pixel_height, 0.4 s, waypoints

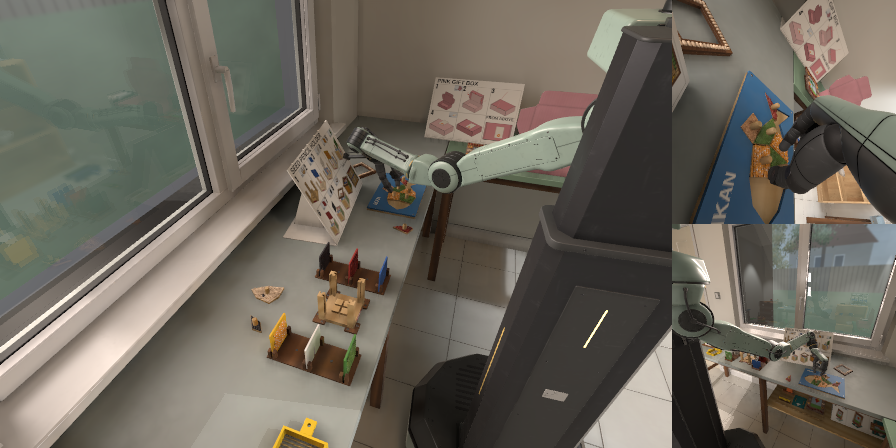R 210 716 1234, 32 93 -18, 64 -7 76, 16, tips 20 30 149, 20 78 151, 8 52 89, -13 48 80. Base. Camera 779, -1 59 81, 100 2 0

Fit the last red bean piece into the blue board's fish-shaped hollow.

R395181087502476504496t499504500i500500500m500500500r500500500 B500500500
